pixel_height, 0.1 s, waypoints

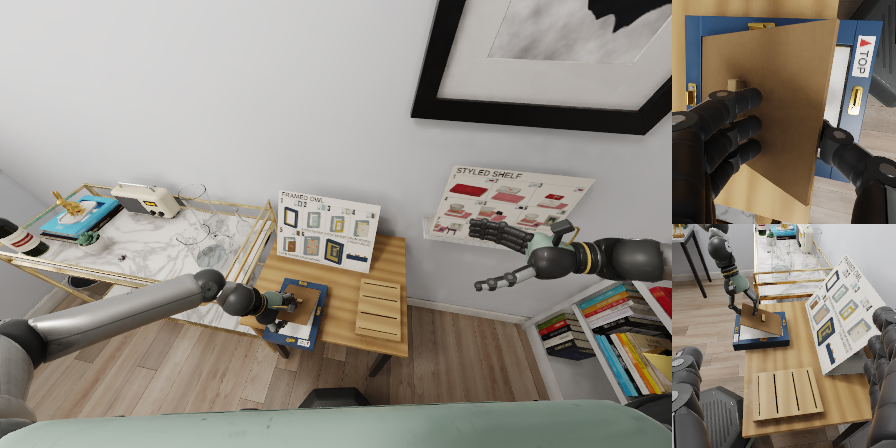R 315 414 277, -90 34 28, 27 -7 96, 126, tips 0 -75 145, 23 74 147, 0 74 147, -23 74 147. L -165 751 272, 32 93 19, -16 25 -95, 36, tips 0 28 145, 23 -25 147, 0 -25 146, -23 -25 146. Base. Camera 843, 0 75 66, 100 0 0

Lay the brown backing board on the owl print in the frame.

R479253429500500500500 L286319060500500501515t500510499i500492500m500491500r500492500 B500500500
